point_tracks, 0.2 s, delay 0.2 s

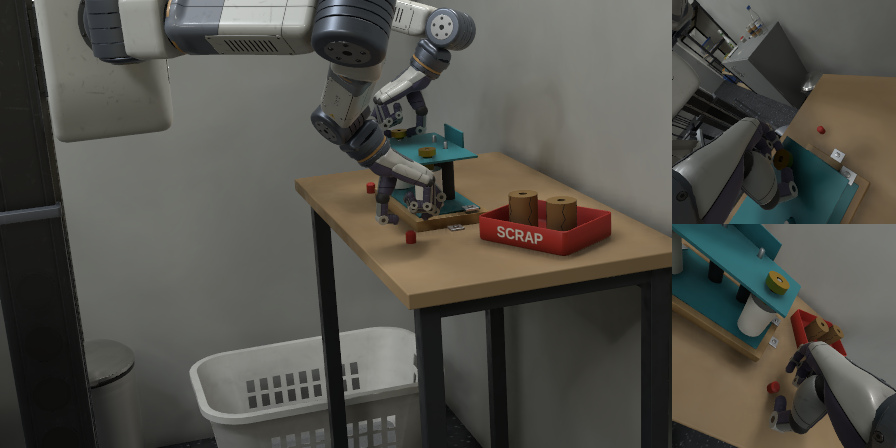R 121 1 1787, 8 96 28, 97 -14 19, 22, tips 16 21 106, 17 73 108, 7 43 74, -10 40 66, -22 39 59. L 114 -153 2011, 7 96 27, 97 -1 -22, 13, tips 17 -27 107, 17 -65 108, 6 -45 63, -10 -43 56, -22 -42 51. Base. Camera 540, -8 -96 -28
0: (405.3, 151.2, 1.753)
1: (397.3, 225.7, 1.783)
2: (422.5, 222.1, 1.791)
3: (0.016, 0.021, 0.106)
4: (0.017, 0.073, 0.108)
5: (0.007, 0.043, 0.074)
6: (-0.010, 0.040, 0.066)
7: (-0.022, 0.039, 0.059)
10: (394.0, 72.6, 1.978)
11: (407.0, 138.3, 2.007)
12: (389.1, 138.8, 2.014)
13: (0.017, -0.027, 0.107)
14: (0.017, -0.065, 0.108)
15: (0.006, -0.045, 0.063)
16: (-0.010, -0.043, 0.056)
17: (-0.022, -0.042, 0.051)
base: (0.000, 0.000, 0.000)

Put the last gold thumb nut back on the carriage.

0: (405.3, 151.2, 1.753)
1: (397.3, 225.6, 1.783)
2: (422.5, 222.1, 1.791)
5: (0.007, 0.044, 0.073)
7: (-0.021, 0.039, 0.059)
10: (393.9, 73.1, 1.977)
11: (408.7, 137.6, 2.015)
12: (387.7, 140.3, 2.006)
13: (0.016, -0.022, 0.107)
14: (0.017, -0.070, 0.108)
16: (-0.011, -0.043, 0.056)
17: (-0.021, -0.041, 0.051)
